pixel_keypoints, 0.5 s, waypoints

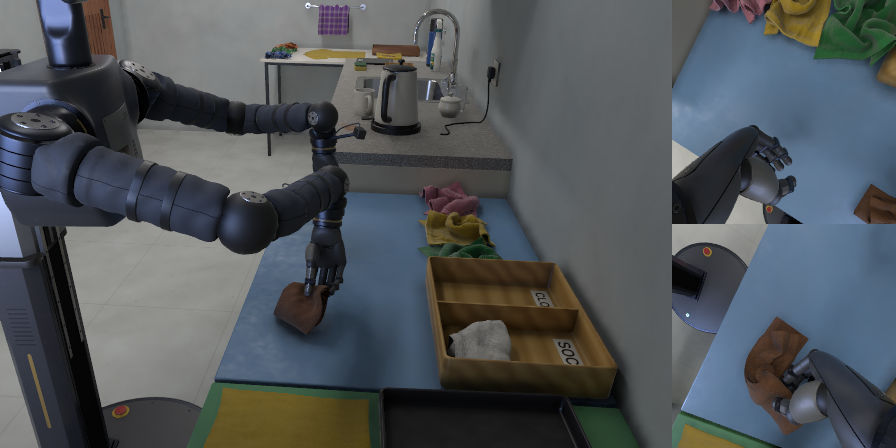R -52 136 1089, -21 85 -49, 12 51 85, 6, tips 16 36 125, 20 57 126, 4 56 125, -12 51 122, -27 52 110. L -32 -37 1328, -30 93 -23, -43 -35 -83, 14, tips 15 -32 124, 21 -61 125, 4 -62 125, -12 -62 121, -28 -64 109. Base. Camera 670, 2 -90 -43

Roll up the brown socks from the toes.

R478526529469598532470604527t502521492i500489495m500496499r500499499l500500500 L501410500484473502488479498t500500500i500500500m500501500r500500500 B500500500
